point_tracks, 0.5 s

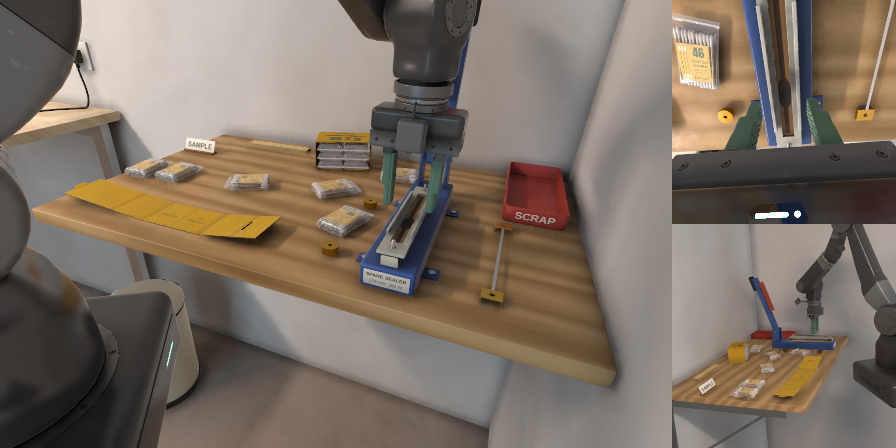R 100 -35 526, -2 88 48, 92 21 -33, 47. Base. Camera 309, 1 -88 -47
0: (419.5, 107.7, 0.468)
1: (384.7, 192.8, 0.537)
2: (433.1, 201.8, 0.515)
base: (0.000, 0.000, 0.000)

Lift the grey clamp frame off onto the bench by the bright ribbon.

0: (417.3, 129.6, 0.481)
1: (383.8, 210.4, 0.549)
2: (431.1, 219.7, 0.527)
